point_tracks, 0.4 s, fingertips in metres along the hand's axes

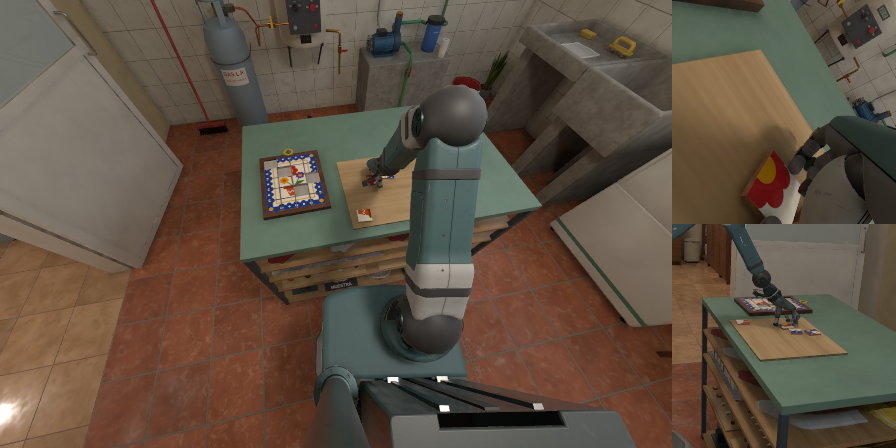R 162 -185 930, 20 44 88, -28 -83 48, 29, tips 16 17 108, 16 77 109, 6 44 71. Base. Camera 723, 0 -50 -87
0: (372.3, 158.5, 0.824)
1: (376.2, 182.8, 0.918)
2: (371.9, 174.2, 0.941)
3 thumb: (0.016, 0.017, 0.108)
4 index: (0.016, 0.077, 0.109)
5 middle: (0.006, 0.044, 0.071)
base: (0.000, 0.000, 0.000)

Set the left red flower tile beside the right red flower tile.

0: (367.0, 162.0, 0.823)
1: (375.7, 181.9, 0.920)
2: (369.8, 174.5, 0.940)
3 thumb: (0.016, 0.020, 0.108)
4 index: (0.016, 0.074, 0.109)
